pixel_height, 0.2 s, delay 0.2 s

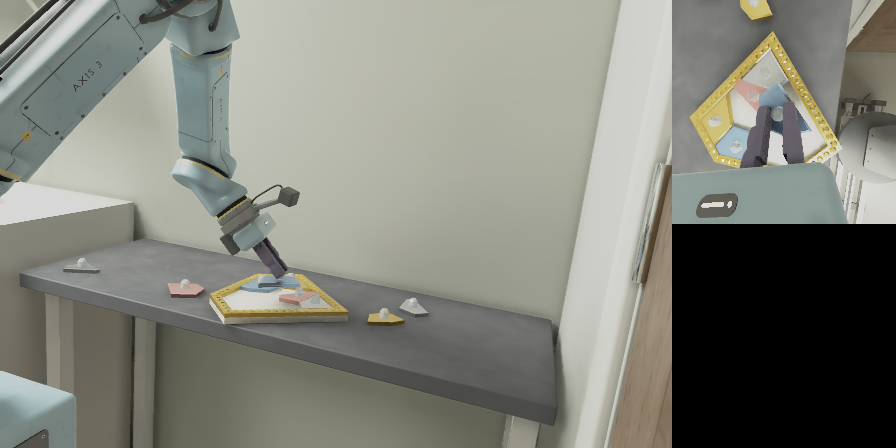R -70 252 822, 65 76 -6, -9 1 -100, 14. Camera 329, 2 20 98, 100 -9 0

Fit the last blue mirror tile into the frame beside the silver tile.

R280277066500507500486
